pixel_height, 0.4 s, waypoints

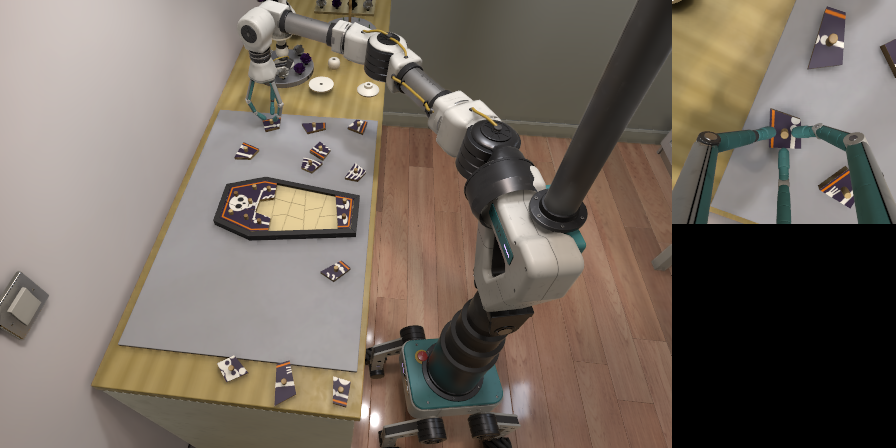R -216 871 1082, 0 100 0, -20 0 -98, 25, tips 0 -19 200, 16 9 199, -17 9 199. Base. Camera 920, 0 80 60, 100 1 0

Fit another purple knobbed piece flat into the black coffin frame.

R270117040500500500492t500505500i497498500m504498500
